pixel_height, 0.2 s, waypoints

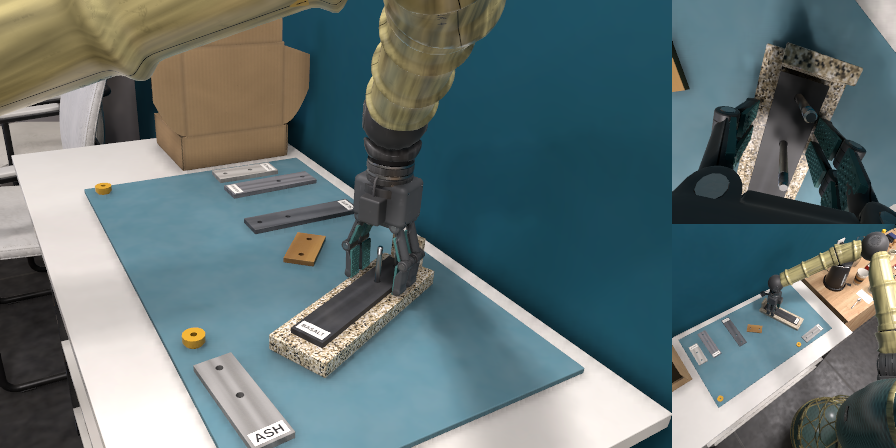R 88 462 781, 0 100 0, 82 0 -58, 67. Base. Camera 515, 2 45 89, 100 -5 0

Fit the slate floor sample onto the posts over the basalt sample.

R380226120500553500500 B500500500
